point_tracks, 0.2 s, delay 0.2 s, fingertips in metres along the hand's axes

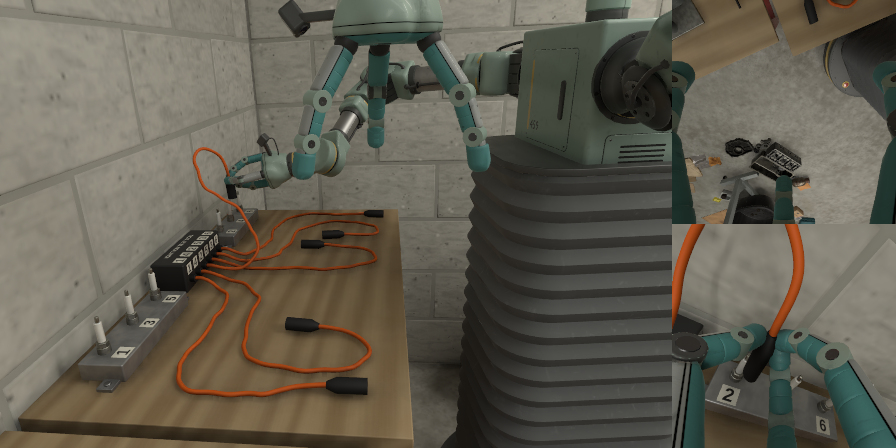R -252 -113 1102, -97 18 18, 12 -33 94, 7, tips 0 -24 144, 4 -4 145, -4 -2 146. L 44 -67 407, 4 94 34, -2 -34 94, 142, tips 0 82 147, 71 -41 147, -71 -41 147. Base. Camera 425, -4 -94 -34
0: (278.1, 166.9, 1.080)
1: (229.8, 178.1, 1.089)
2: (233.5, 175.5, 1.114)
3 thumb: (0.000, -0.024, 0.144)
4 index: (0.004, -0.004, 0.145)
5 middle: (-0.004, -0.002, 0.146)
10: (383.5, 1.7, 0.366)
11: (374.9, 134.9, 0.483)
12: (397.5, 169.8, 0.331)
13 thumb: (0.000, 0.082, 0.147)
14 index: (0.071, -0.041, 0.147)
15 middle: (-0.071, -0.041, 0.147)
base: (0.000, 0.000, 0.000)

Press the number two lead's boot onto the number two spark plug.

0: (262.9, 173.7, 1.092)
1: (212.4, 186.7, 1.082)
2: (221.8, 179.9, 1.144)
3 thumb: (0.000, 0.006, 0.126)
4 index: (-0.037, -0.021, 0.099)
5 middle: (0.038, -0.022, 0.099)
10: (382.9, 3.0, 0.364)
11: (374.6, 136.0, 0.482)
12: (397.1, 172.1, 0.329)
